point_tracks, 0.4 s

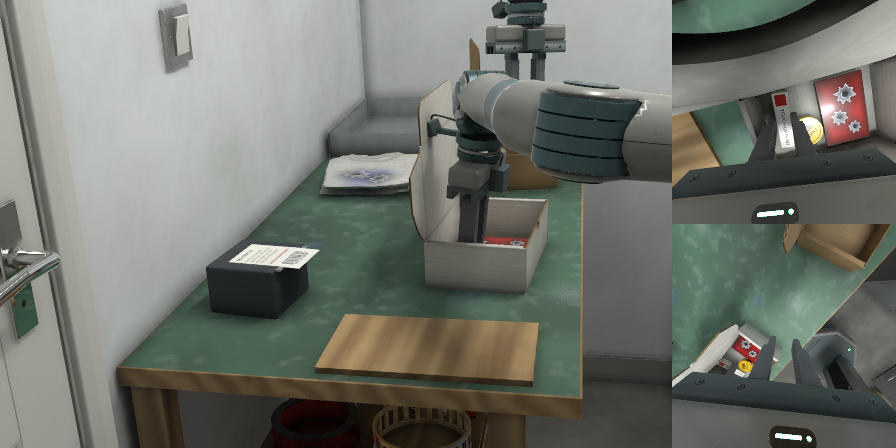R 331 -180 1571, 3 98 20, 98 -6 20, 30. L 207 55 1377, -2 92 38, 46 -33 82, 25. Base. Camera 543, -7 -94 -32
0: (524.3, 50.9, 1.547)
1: (509.9, 121.1, 1.566)
2: (536.4, 119.9, 1.576)
10: (475.2, 185.6, 1.331)
11: (474.1, 253.5, 1.396)
12: (464.2, 264.2, 1.359)
base: (0.000, 0.000, 0.000)

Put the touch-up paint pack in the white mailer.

0: (523.3, 51.3, 1.548)
1: (509.0, 121.4, 1.567)
2: (535.5, 120.2, 1.576)
10: (469.7, 181.6, 1.340)
11: (471.8, 254.3, 1.390)
12: (464.5, 262.3, 1.351)
